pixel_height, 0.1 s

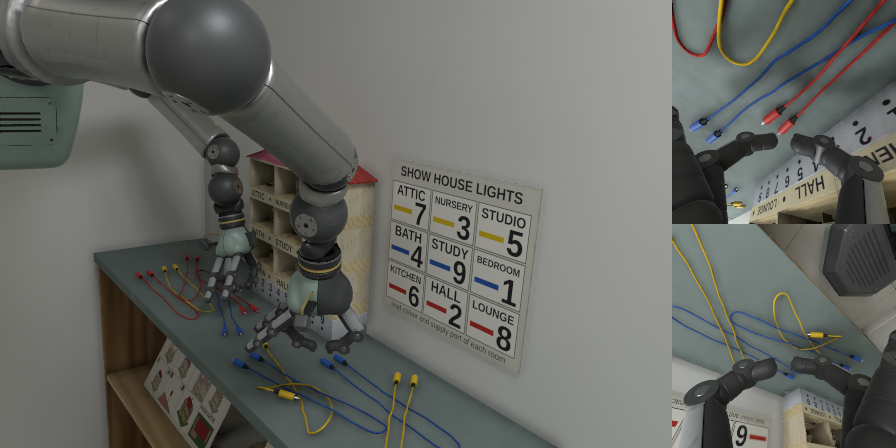R -6 412 835, 4 97 26, -98 0 17, 13, tips 0 -16 128, 23 103 129, 0 14 131, -23 103 129. L -186 496 1290, 21 97 -15, 44 4 89, 12, tips 0 16 129, 23 -103 129, 0 -14 130, -23 -103 129. Base. Camera 542, 1 25 97, 100 -4 0

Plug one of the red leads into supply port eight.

R320350130500500500501t500500500i500500500m500500500r500500500 L244290044500500500501t500500500i500500500m500500500r500500500 B500500500
